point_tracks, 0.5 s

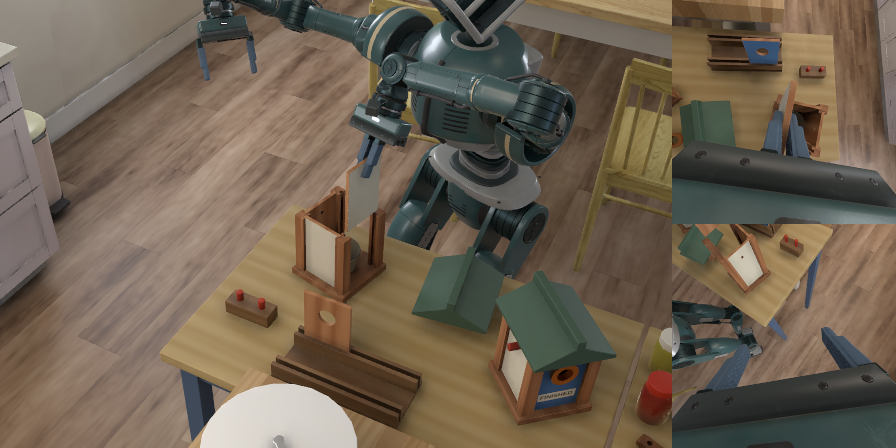R -245 -354 1958, 17 98 9, -95 19 -25, 100. L 54 -107 1676, -34 90 26, -76 -43 49, 7. Base. Camera 1304, 1 -77 -64
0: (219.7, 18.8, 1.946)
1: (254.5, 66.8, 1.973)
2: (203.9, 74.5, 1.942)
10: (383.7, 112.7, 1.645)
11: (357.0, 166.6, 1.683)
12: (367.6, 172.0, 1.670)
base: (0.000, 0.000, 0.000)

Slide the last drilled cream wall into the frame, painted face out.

0: (219.7, 18.8, 1.946)
1: (254.5, 66.9, 1.973)
2: (203.9, 74.5, 1.942)
10: (382.8, 117.7, 1.652)
11: (357.8, 172.0, 1.689)
12: (365.5, 176.0, 1.679)
